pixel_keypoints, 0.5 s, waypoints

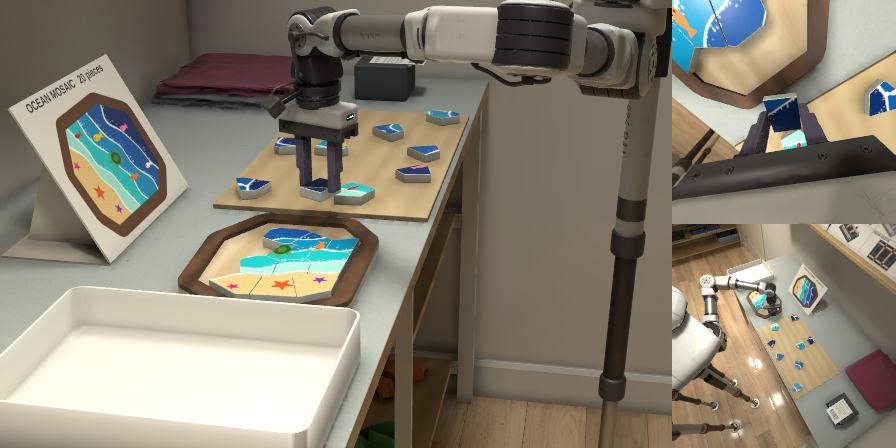R -24 -65 1668, 2 93 37, -83 -19 53, 41. Base. Camera 626, -2 -93 -37

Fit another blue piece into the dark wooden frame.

R457345465478466473441464459 B500500500
